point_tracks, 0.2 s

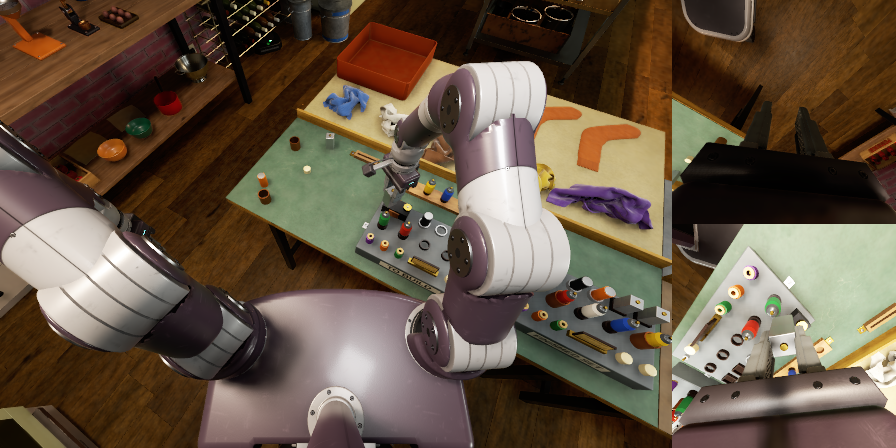R 158 -88 787, -1 45 89, -45 -80 40, 30. L -452 70 685, 0 47 89, -100 0 0, 34. Base. Head 0 62. Camera 866, 0 -47 -88
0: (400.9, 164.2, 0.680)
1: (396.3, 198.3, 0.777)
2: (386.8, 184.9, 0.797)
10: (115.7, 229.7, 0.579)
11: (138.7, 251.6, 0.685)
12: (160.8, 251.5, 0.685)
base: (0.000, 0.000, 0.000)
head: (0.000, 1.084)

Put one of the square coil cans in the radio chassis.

0: (418.3, 169.0, 0.675)
1: (411.5, 201.4, 0.774)
2: (402.4, 191.0, 0.790)
10: (115.8, 229.6, 0.579)
11: (138.7, 251.5, 0.685)
12: (160.7, 251.4, 0.686)
head: (-0.002, 1.084)
